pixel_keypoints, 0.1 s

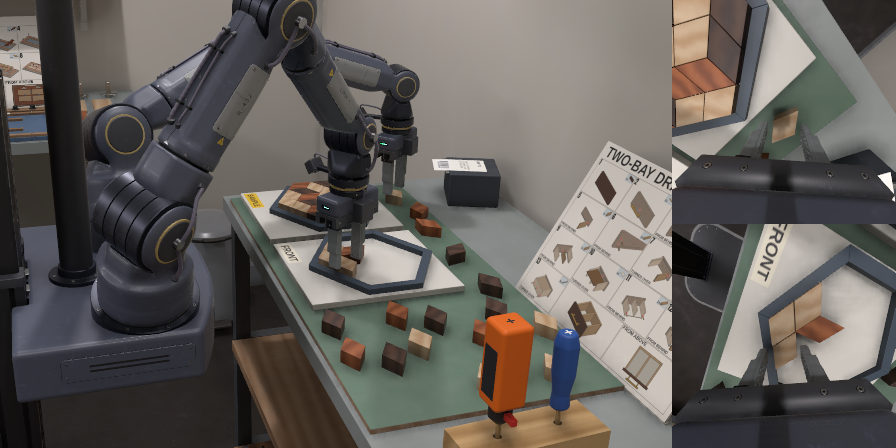R 17 56 1572, -3 92 38, 66 -27 70, 46. L 124 -84 1948, -3 92 38, 50 -32 80, 46. Base. Camera 707, 3 -92 -38

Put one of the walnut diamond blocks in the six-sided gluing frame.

R511448498496553498521536498 L559361500 B500500500
